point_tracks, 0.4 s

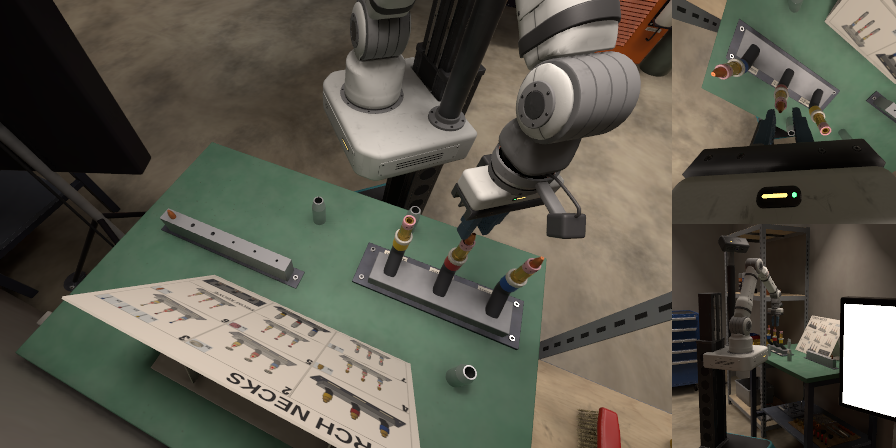R 210 6 470, -1 53 85, -97 19 -13, 24. Base. Camera 609, 1 -54 -84
0: (513.7, 174.2, 0.368)
1: (487.2, 224.1, 0.473)
2: (460.8, 229.7, 0.467)
base: (0.000, 0.000, 0.000)

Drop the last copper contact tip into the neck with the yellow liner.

0: (447.2, 156.1, 0.365)
1: (435.8, 212.1, 0.468)
2: (407.2, 213.8, 0.465)
base: (0.000, 0.000, -0.001)
